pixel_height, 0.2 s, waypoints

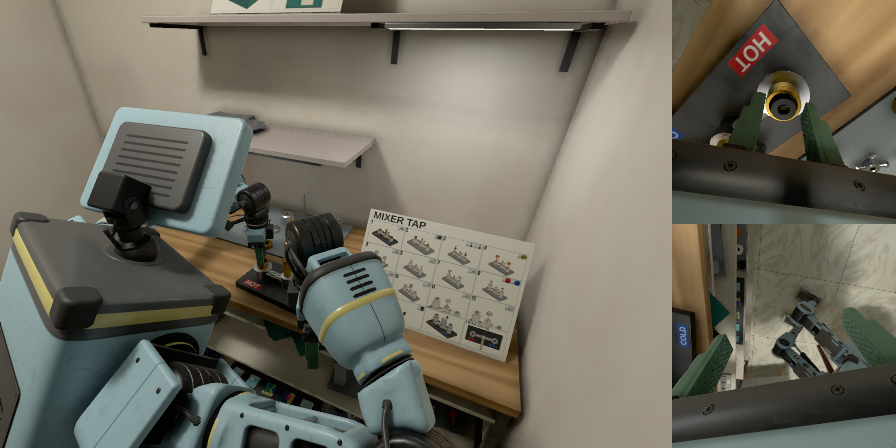R -29 470 400, 0 100 0, -4 0 -100, 110. L -225 596 802, 0 100 0, -9 0 100, 36. Base. Camera 687, 1 51 86, 100 -1 0

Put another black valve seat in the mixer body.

R315333218 L260255095500500500500
